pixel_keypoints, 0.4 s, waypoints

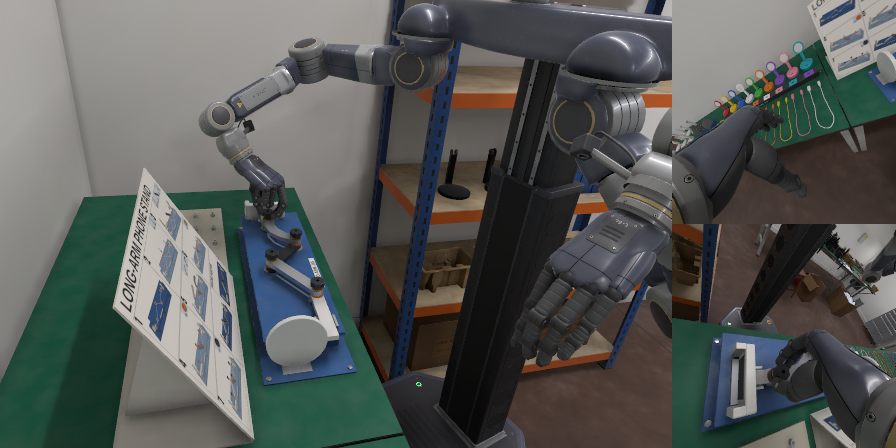R -162 -32 1142, -6 88 47, 96 19 -23, 20, tips 15 30 124, 24 64 125, 6 66 125, -10 40 58, -21 41 53. L 248 112 536, -6 88 47, 86 -19 47, 96, tips 15 12 123, 21 -106 124, 4 -106 125, -13 -107 122, -28 -104 102. Base. Camera 613, 6 -88 -47

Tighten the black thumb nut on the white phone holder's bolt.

R431409499429475504433483495t500514496i498493498m500493498r499502498l500500499 L754507500 B500500500
